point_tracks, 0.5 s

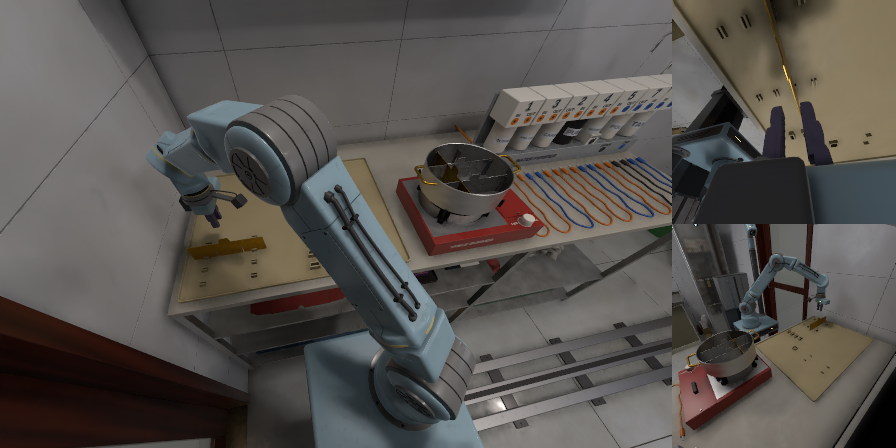R -309 -6 634, 0 64 77, -10 -77 63, 17. Base. Head -12 51. Camera 647, 0 -64 -77
0: (193.5, 185.4, 0.541)
1: (212.9, 226.3, 0.622)
2: (215.8, 215.3, 0.646)
base: (0.000, 0.000, 0.000)
head: (-0.208, 0.882)

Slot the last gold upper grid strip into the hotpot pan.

0: (198.9, 202.9, 0.579)
1: (217.4, 239.0, 0.661)
2: (218.6, 228.3, 0.684)
